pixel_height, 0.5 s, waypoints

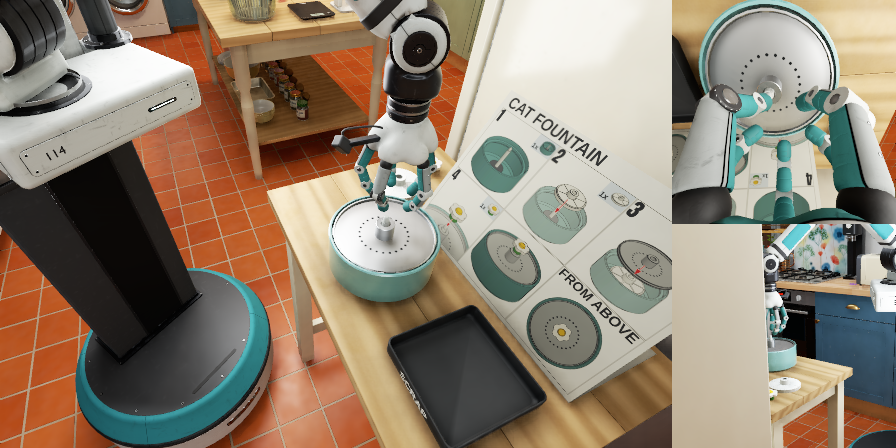R 106 419 487, 0 100 0, 56 -1 83, 52, tips 0 -34 146, 32 -10 146, 19 28 146, -20 27 147, -32 -10 146. Base. Camera 573, 1 71 70, 100 -2 0

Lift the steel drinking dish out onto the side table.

R387205146499503501500i500500501m500500500r500500500l500500500 B500500500
